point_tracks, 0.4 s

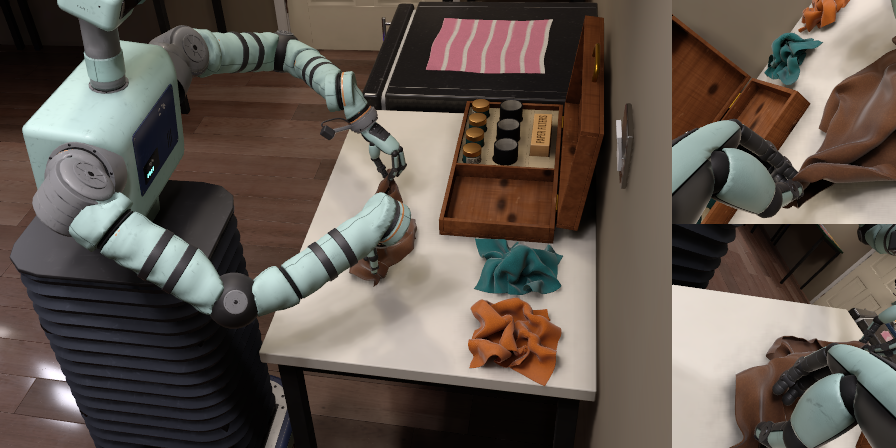R 68 73 1587, 10 78 62, -21 -60 78, 28, tips 13 19 104, 18 60 105, 3 60 105. L 109 -104 1739, 10 77 63, -89 -22 41, 0, tips 13 -35 103, 16 -47 105, 4 -46 104. Base. Camera 1087, -10 -77 -62
0: (365.4, 212.1, 1.512)
1: (373.3, 269.1, 1.568)
2: (367.3, 253.3, 1.605)
3: (0.013, 0.019, 0.104)
4: (0.018, 0.060, 0.105)
5: (0.003, 0.060, 0.105)
10: (383.1, 125.3, 1.664)
11: (382.2, 172.8, 1.743)
12: (390.9, 174.6, 1.735)
13: (0.013, -0.035, 0.103)
14: (0.016, -0.047, 0.105)
15: (0.004, -0.046, 0.104)
base: (0.000, 0.000, 0.000)

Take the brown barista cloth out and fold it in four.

0: (366.1, 217.6, 1.523)
1: (374.1, 274.0, 1.579)
2: (367.6, 258.3, 1.616)
10: (383.2, 125.4, 1.664)
11: (382.3, 172.8, 1.743)
12: (391.0, 174.6, 1.735)
13: (0.017, -0.060, 0.090)
14: (0.017, -0.028, 0.096)
15: (0.004, -0.039, 0.101)
